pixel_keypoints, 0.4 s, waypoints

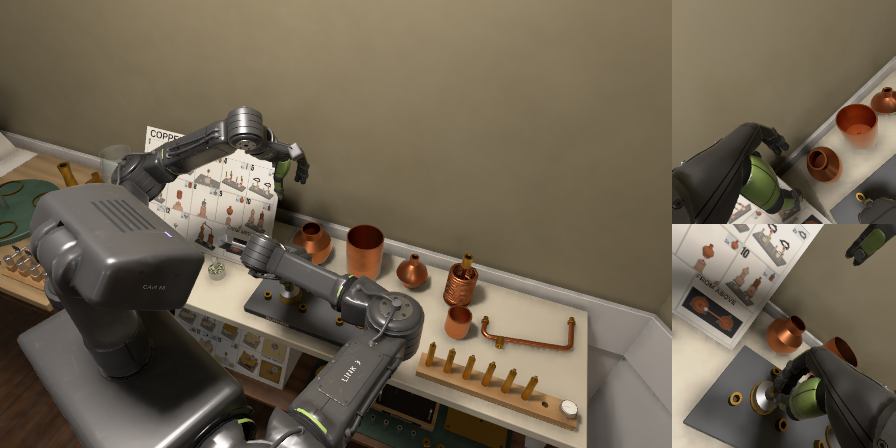R -112 131 1088, 1 73 68, 41 -62 67, 1, tips 15 38 124, 24 55 125, 6 53 124, -10 40 66, -21 39 60. L -104 -88 1059, -1 74 67, -53 56 -63, 58, tips 15 -10 124, 23 -83 126, 6 -83 125, -10 -40 66, -21 -39 60. Base. Camera 909, 1 -74 -67

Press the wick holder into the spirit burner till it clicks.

R447523493449583491454570495t500500500i500500500m501503501r499500500l500500500 L451375500443456498465428502t500500500i500500500m500499500r500500499l500500500 B500500500
